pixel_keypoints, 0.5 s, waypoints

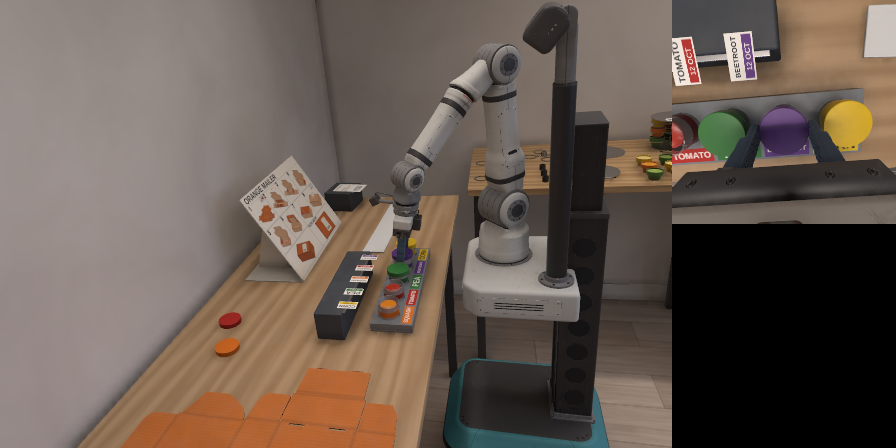R 187 77 1419, 0 90 44, 26 -42 87, 58. Base. Camera 730, -13 -91 -39

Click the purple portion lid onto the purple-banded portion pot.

R568492506564557509567540503 B500500500
